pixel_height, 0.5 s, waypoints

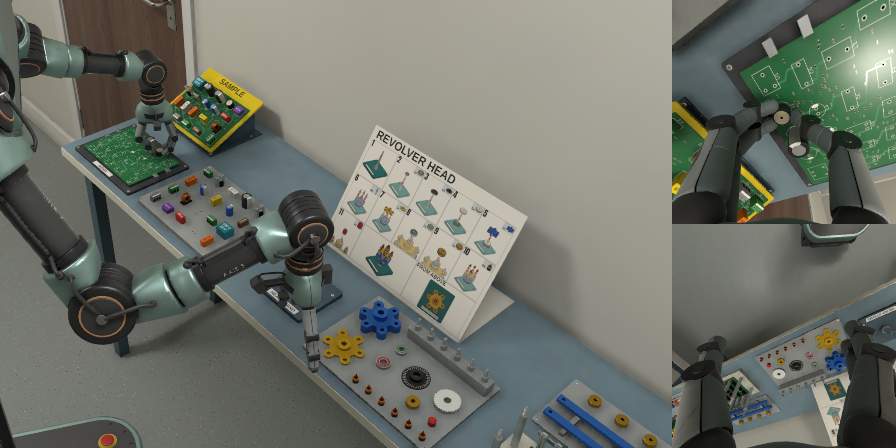R -1 1002 929, 0 100 0, -30 0 95, 126, tips 0 -75 146, 12 74 147, -12 74 147. L -388 1221 1742, 1 100 0, -98 1 -22, 13, tips 0 15 146, 12 -14 147, -12 -15 147. Base. Camera 1245, 4 64 77, 100 -6 0

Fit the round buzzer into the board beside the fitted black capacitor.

R300329243500500500500 L158149022500500500488t500491496i500508497m500506498 B500500500
